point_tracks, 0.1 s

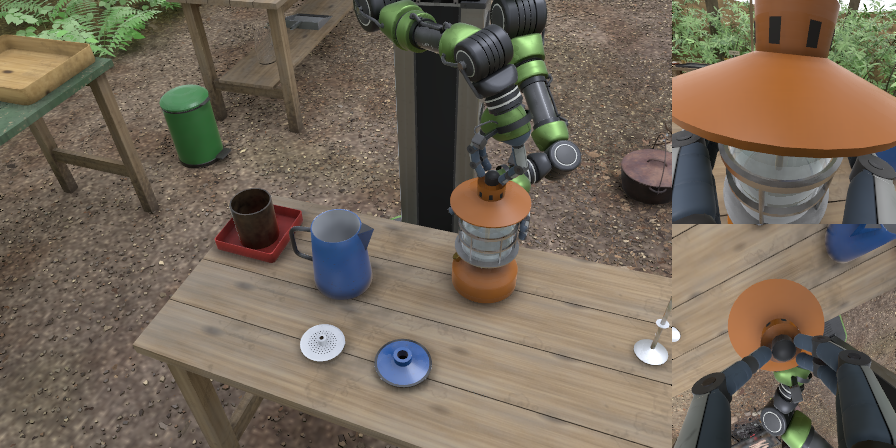R 300 -99 1108, 1 68 74, -72 -51 47, 25, tips 0 -22 145, 12 19 147, -12 20 146. L 313 -10 1193, -52 67 -53, -84 -29 46, 126, tips 0 75 145, 12 -74 146, -12 -74 147. Base. Camera 1002, -11 -74 -66
0: (505.8, 120.0, 1.020)
1: (502.9, 176.4, 1.097)
2: (482.7, 165.4, 1.119)
3: (0.000, -0.022, 0.145)
4: (0.012, 0.019, 0.147)
5: (-0.012, 0.020, 0.146)
10: (509.2, 181.1, 1.257)
11: (454.4, 208.0, 1.227)
12: (522.8, 228.7, 1.159)
13: (0.000, 0.075, 0.145)
14: (0.012, -0.074, 0.146)
15: (-0.012, -0.074, 0.147)
base: (0.000, 0.000, 0.000)

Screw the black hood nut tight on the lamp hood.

0: (507.0, 116.9, 1.024)
1: (507.7, 172.9, 1.103)
2: (477.7, 167.6, 1.113)
3: (0.000, -0.027, 0.145)
4: (0.012, 0.026, 0.147)
5: (-0.012, 0.025, 0.146)
10: (509.2, 181.3, 1.256)
11: (454.6, 208.2, 1.227)
12: (522.8, 228.8, 1.159)
15: (-0.012, -0.074, 0.146)
